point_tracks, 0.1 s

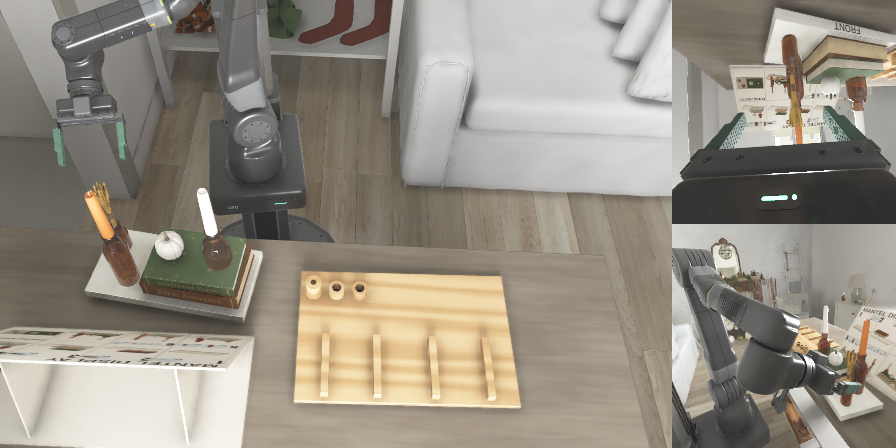R -500 -138 1298, 13 99 -9, 99 -12 12, 110. Base. Camera 1204, 2 -58 -81
0: (85.7, 98.9, 1.309)
1: (58.5, 159.1, 1.290)
2: (123.9, 152.1, 1.305)
base: (0.000, 0.000, 0.000)

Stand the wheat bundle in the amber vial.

done
